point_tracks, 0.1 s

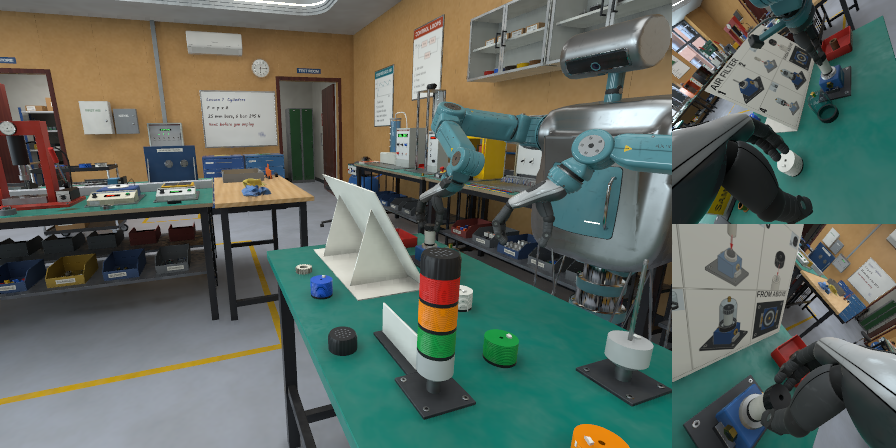R 285 3 1087, 1 97 25, -54 -20 81, 36, tips 15 21 125, 23 72 125, 6 72 126. L 412 34 791, 2 97 25, 89 10 -45, 60, tips 15 -9 124, 21 -84 125, 4 -84 125. Base. Camera 398, -2 -97 -25
0: (430.9, 184.6, 1.057)
1: (435.9, 225.9, 1.064)
2: (422.0, 222.2, 1.110)
3: (0.015, 0.021, 0.125)
4: (0.023, 0.072, 0.125)
5: (0.006, 0.072, 0.126)
10: (528.2, 184.2, 0.761)
11: (542.6, 240.5, 0.773)
12: (501.9, 236.2, 0.809)
13: (0.015, -0.009, 0.124)
14: (0.021, -0.084, 0.125)
15: (0.004, -0.084, 0.125)
base: (0.000, 0.000, 0.000)

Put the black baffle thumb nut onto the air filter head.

0: (430.5, 184.8, 1.059)
1: (440.3, 225.2, 1.074)
2: (417.6, 223.1, 1.103)
3: (0.015, 0.016, 0.125)
4: (0.023, 0.078, 0.125)
5: (0.006, 0.079, 0.126)
10: (528.1, 184.1, 0.762)
11: (542.7, 240.4, 0.774)
12: (501.8, 236.1, 0.810)
14: (0.021, -0.083, 0.125)
